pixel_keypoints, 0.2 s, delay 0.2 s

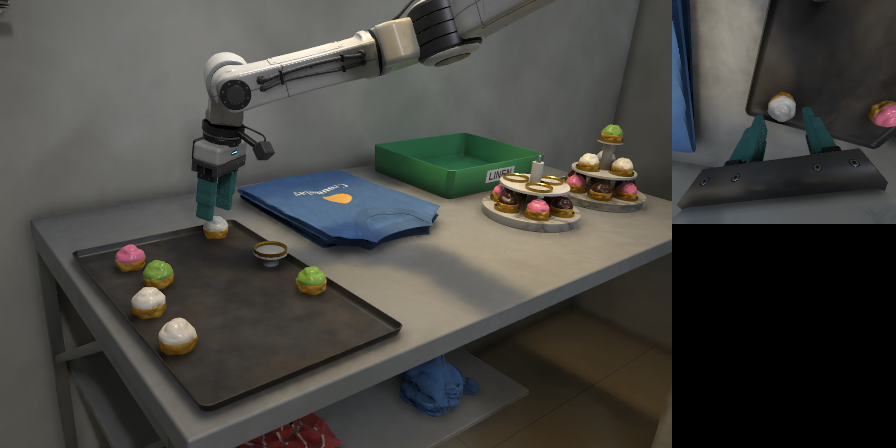R -212 -30 1023, -18 90 40, -35 32 -88, 51. Base. Camera 410, 5 -93 -36

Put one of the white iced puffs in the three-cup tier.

R387397510389485507370502512 B500500500
